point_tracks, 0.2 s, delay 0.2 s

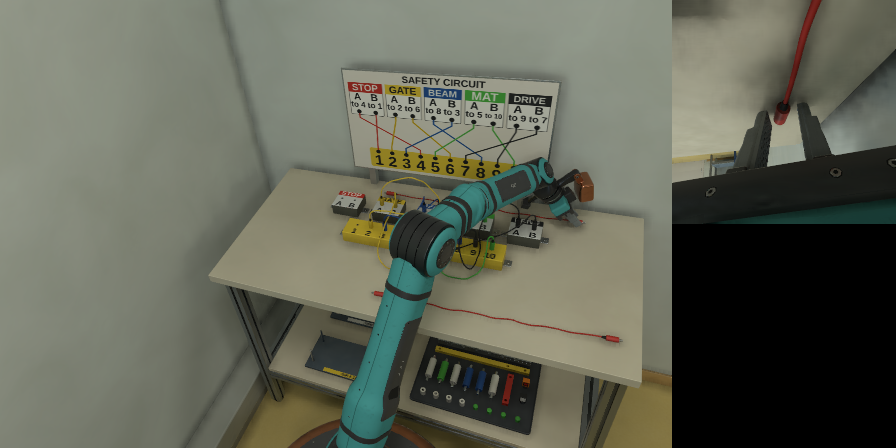R 719 -16 1596, 71 55 44, 6 -67 74, 28. Base. Camera 1150, -14 -74 -66
0: (552.8, 194.8, 1.543)
1: (576.3, 223.0, 1.578)
2: (571.8, 212.3, 1.614)
base: (0.000, 0.000, 0.000)

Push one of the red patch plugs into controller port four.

0: (552.9, 195.5, 1.545)
1: (575.3, 220.3, 1.590)
2: (573.4, 215.8, 1.605)
